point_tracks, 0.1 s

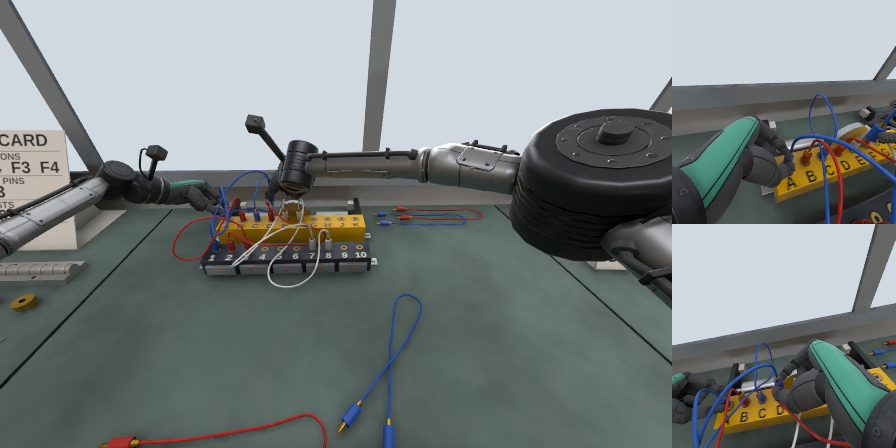R -154 -76 584, -65 43 63, 38 -53 75, 3, tips 16 34 124, 16 59 126, 7 45 64, -10 43 57, -22 41 52. L -293 -35 631, 67 60 44, 4 57 -82, 2, tips 15 -35 125, 16 -60 126, 6 -45 64, -10 -43 57, -22 -42 52. Base. Camera 428, 1 -82 -58
0: (299.0, 162.8, 0.508)
1: (268.8, 193.8, 0.575)
2: (274.4, 189.6, 0.593)
3: (0.016, 0.034, 0.124)
4: (0.016, 0.059, 0.126)
5: (0.007, 0.045, 0.064)
6: (-0.010, 0.043, 0.057)
7: (-0.022, 0.041, 0.052)
10: (179.7, 178.8, 0.578)
11: (221.9, 212.0, 0.622)
12: (224.9, 207.5, 0.640)
13: (0.015, -0.035, 0.125)
14: (0.016, -0.060, 0.126)
15: (0.006, -0.045, 0.064)
16: (-0.010, -0.043, 0.057)
17: (-0.022, -0.042, 0.052)
base: (0.000, 0.000, 0.000)

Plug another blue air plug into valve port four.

0: (299.0, 162.8, 0.508)
1: (269.2, 193.5, 0.576)
2: (274.0, 189.9, 0.591)
3: (0.016, 0.040, 0.122)
4: (0.016, 0.052, 0.124)
5: (0.007, 0.045, 0.063)
7: (-0.021, 0.041, 0.051)
10: (180.8, 181.3, 0.582)
11: (222.9, 213.9, 0.626)
12: (225.4, 209.9, 0.643)
13: (0.017, -0.049, 0.120)
14: (0.018, -0.044, 0.120)
17: (-0.021, -0.042, 0.052)
